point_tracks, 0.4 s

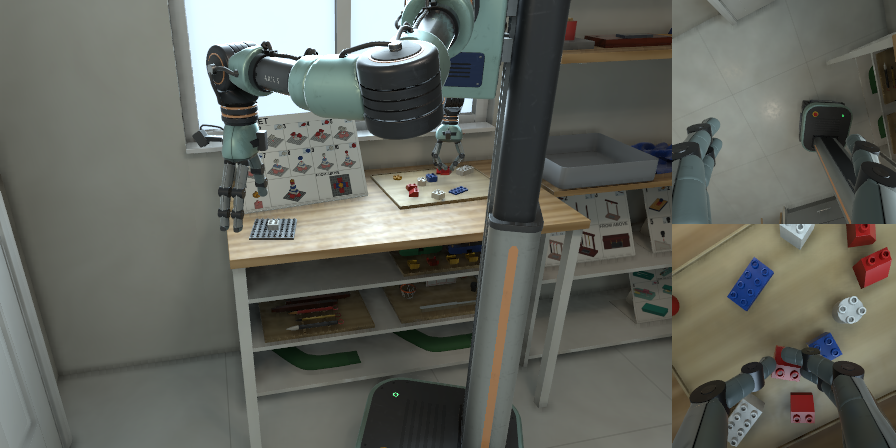R 390 -201 1938, -1 97 24, -98 -6 19, 14, tips 0 -17 144, 12 5 142, -12 24 148. L -153 -34 958, 1 90 43, 23 -42 88, 126, tips 0 75 145, 12 -74 147, -12 -74 147. Base. Camera 717, -1 -90 -43
0: (448.3, 131.1, 1.910)
1: (451.2, 165.9, 1.935)
2: (441.2, 165.5, 1.941)
3: (0.000, -0.017, 0.144)
4: (0.012, 0.005, 0.142)
5: (-0.012, 0.024, 0.148)
10: (241.0, 136.4, 0.906)
11: (261.3, 188.2, 1.022)
12: (230.1, 221.3, 0.894)
13: (0.000, 0.075, 0.145)
14: (0.012, -0.074, 0.147)
15: (-0.012, -0.074, 0.147)
base: (0.000, 0.000, 0.000)

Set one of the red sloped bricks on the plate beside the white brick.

0: (433.4, 128.3, 1.889)
1: (442.6, 162.3, 1.907)
2: (435.8, 163.5, 1.910)
3: (0.000, -0.012, 0.143)
4: (0.012, 0.011, 0.144)
5: (-0.012, 0.009, 0.143)
10: (240.5, 136.5, 0.907)
11: (260.9, 188.2, 1.023)
12: (229.6, 221.3, 0.894)
